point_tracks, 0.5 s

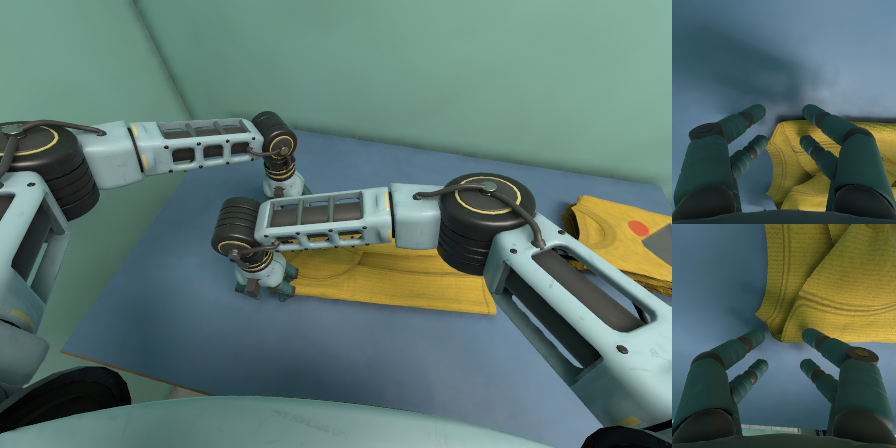R -131 129 575, 0 56 83, 100 8 -5, 36, tips 18 -26 131, 19 26 131, -19 26 131, -19 -25 131. L -111 -32 683, 0 56 83, 100 8 -5, 35, tips 19 26 131, 19 -26 131, -19 -25 131, -19 25 131. Base. Head 6 56. Camera 587, 0 -56 -83
0: (256.7, 260.0, 0.476)
1: (257.1, 285.2, 0.577)
2: (283.9, 287.6, 0.574)
3: (0.018, -0.026, 0.131)
4: (0.019, 0.026, 0.131)
5: (-0.019, 0.026, 0.131)
6: (-0.019, -0.025, 0.131)
10: (281.1, 175.3, 0.584)
11: (300.3, 210.7, 0.682)
12: (277.8, 209.0, 0.685)
13: (0.019, 0.026, 0.131)
14: (0.019, -0.026, 0.131)
15: (-0.019, -0.025, 0.131)
16: (-0.019, 0.025, 0.131)
base: (0.000, 0.000, 0.000)
head: (0.097, 0.978)

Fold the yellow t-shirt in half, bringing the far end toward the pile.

0: (259.3, 265.5, 0.491)
1: (259.0, 289.1, 0.592)
2: (285.4, 291.4, 0.589)
6: (-0.019, -0.026, 0.131)
10: (283.7, 181.6, 0.600)
11: (302.1, 215.2, 0.698)
12: (280.1, 213.5, 0.701)
15: (-0.019, -0.026, 0.131)
16: (-0.019, 0.026, 0.131)
